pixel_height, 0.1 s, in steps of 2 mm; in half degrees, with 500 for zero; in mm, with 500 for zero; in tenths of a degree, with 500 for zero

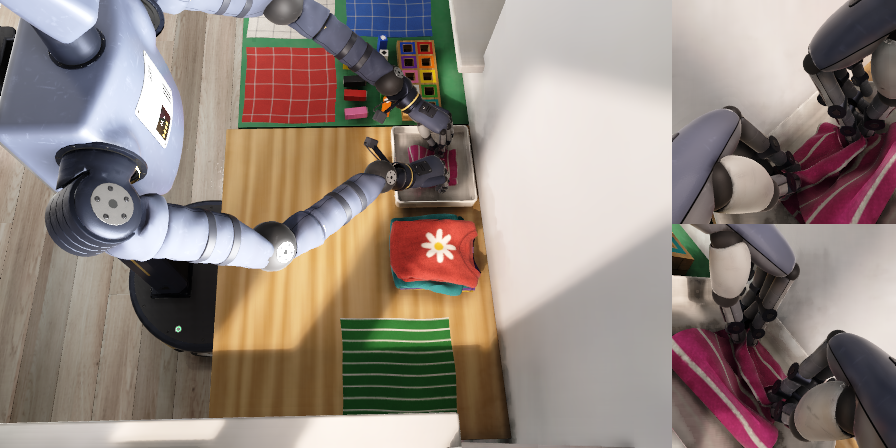R 251 1197 602, 32 94 7, 85 -32 41, 0, tips 13 43 124, 22 52 126, 5 47 123, -13 47 122, -28 49 109. L 272 1197 685, 29 90 -32, -82 40 40, 0, tips 17 -46 124, 22 -58 128, 5 -41 123, -12 -47 122, -28 -49 109. Base. Camera 1985, 1 93 37, 100 -1 0

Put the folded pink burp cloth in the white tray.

R433178394500500500500t505528486i497480491m500497498r500501500l500501500 L439149394500500500501t499488495i498517494m499497501r499498500l500499500 B500500500
